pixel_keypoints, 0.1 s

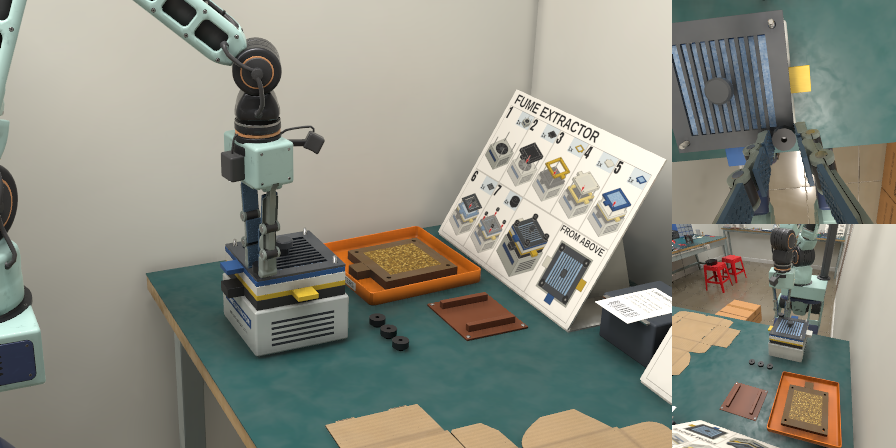R -108 48 1578, -1 92 39, 54 33 -77, 27. Base. Camera 806, 1 -92 -38

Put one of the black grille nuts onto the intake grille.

R424432501409542497441554505 B500500500
